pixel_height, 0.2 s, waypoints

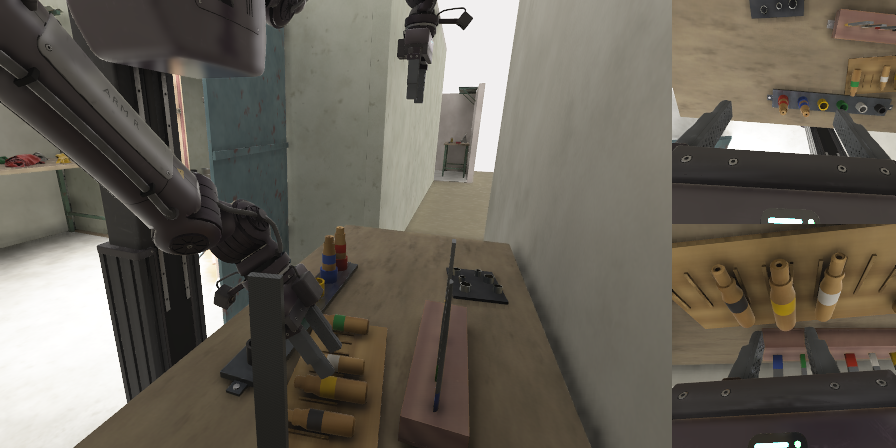R -5 301 392, 58 81 -12, 20 0 98, 43. L 176 -70 792, 0 100 0, -34 0 -94, 110. Base. Camera 379, 1 28 96, 100 -2 0

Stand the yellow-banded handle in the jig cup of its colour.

R327374041 L415095449
